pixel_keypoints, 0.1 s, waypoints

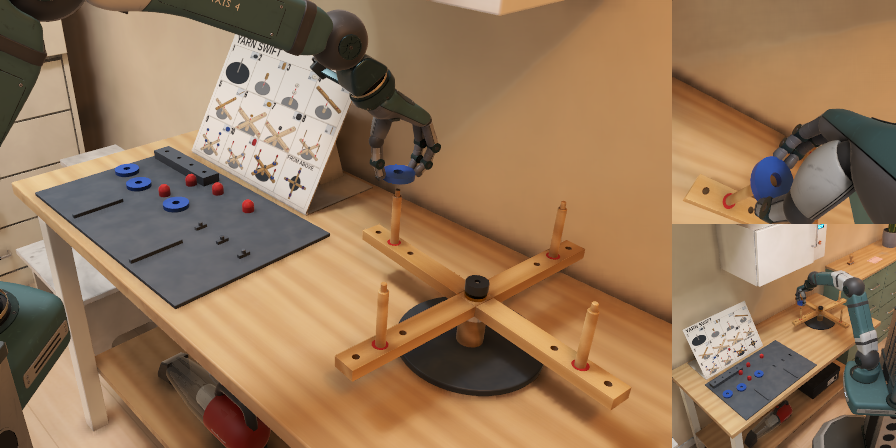R 97 -85 1029, -2 87 50, 92 -18 35, 44, tips 15 16 124, 24 74 126, 6 75 126. Base. Camera 655, 1 -87 -49

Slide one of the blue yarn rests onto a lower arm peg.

R566323513546438515575429510t500507499i499497499m500497499 B500500500
